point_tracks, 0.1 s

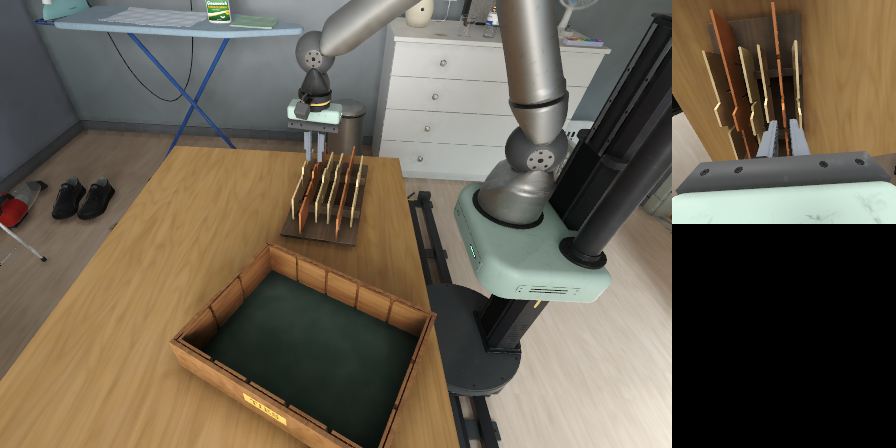R -50 -163 820, -5 74 67, -99 -14 9, 16. Camera 547, 5 -74 -67
0: (314.1, 104.3, 0.739)
1: (321.3, 154.8, 0.818)
2: (306.2, 152.9, 0.821)

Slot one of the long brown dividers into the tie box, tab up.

0: (314.1, 108.9, 0.746)
1: (321.2, 158.5, 0.825)
2: (306.2, 156.5, 0.828)
